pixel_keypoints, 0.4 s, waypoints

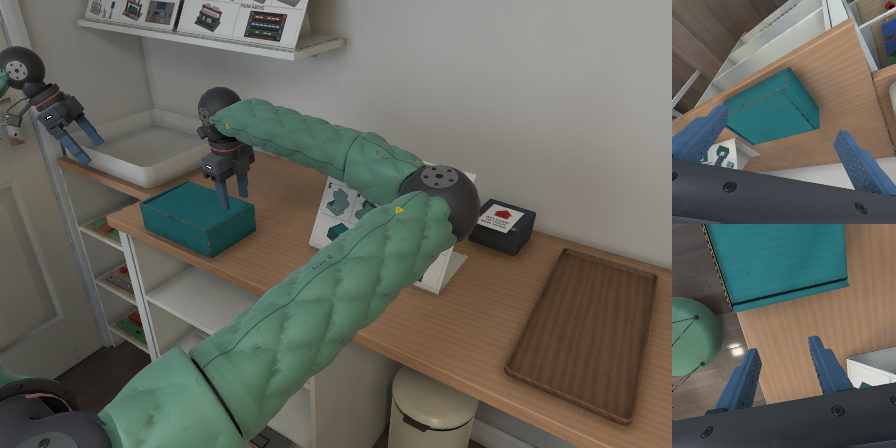R -226 -58 1098, 0 80 60, 54 -50 67, 50. L -565 -173 1141, 45 73 51, -17 -49 86, 110. Base. Camera 661, 1 -86 -51

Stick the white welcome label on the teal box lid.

R451407431447487455465456450 L218321500 B500500500
